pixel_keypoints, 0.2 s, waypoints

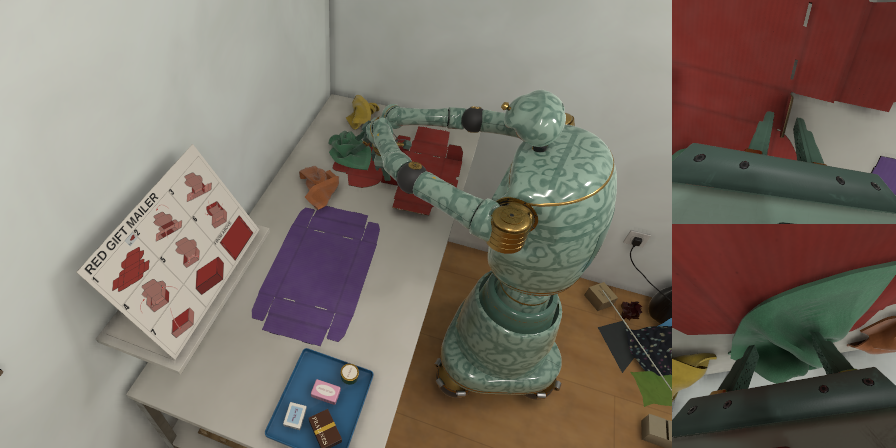R 83 -317 1984, -64 40 66, -22 72 -65, 75. L 194 -186 1840, 22 61 76, -28 79 -55, 29. Base. Camera 1296, 0 -67 -74

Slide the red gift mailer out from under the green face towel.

R541361504522373504517395504 L546390500550432500553417500 B500500500
